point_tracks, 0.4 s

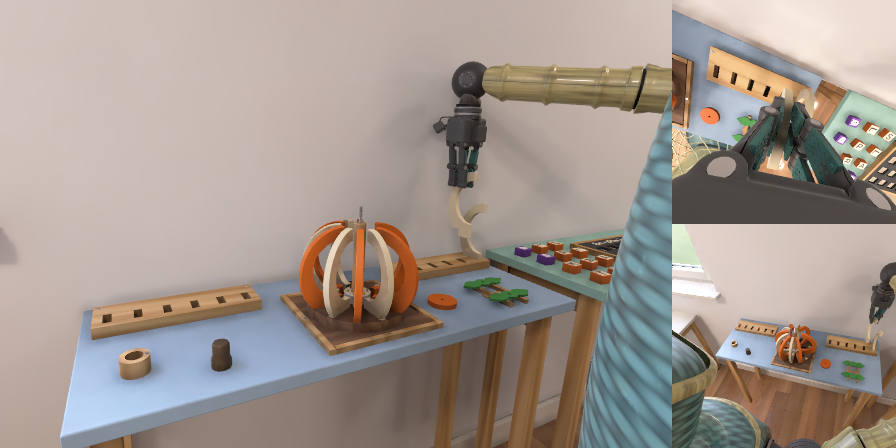R 309 -109 1010, -3 97 23, 84 -10 53, 11. Camera 348, 3 -97 -24
0: (464.9, 128.9, 0.982)
1: (455.6, 179.0, 1.002)
2: (464.3, 178.5, 1.019)

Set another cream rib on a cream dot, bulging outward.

0: (463.6, 94.0, 0.921)
1: (459.1, 148.3, 0.939)
2: (458.9, 147.9, 0.958)
